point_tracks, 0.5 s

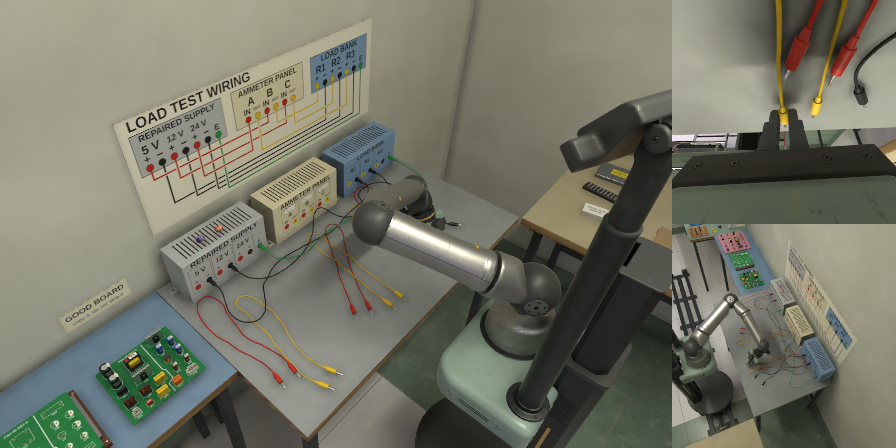R 311 87 1444, 40 85 35, 61 -53 58, 10. Base. Camera 1868, -1 -74 -67
0: (424.7, 218.0, 1.402)
1: (435.5, 254.6, 1.435)
2: (440.5, 248.9, 1.453)
base: (0.000, 0.000, 0.000)

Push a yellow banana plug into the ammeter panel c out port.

0: (405.9, 203.0, 1.361)
1: (423.3, 232.2, 1.422)
2: (422.5, 227.5, 1.437)
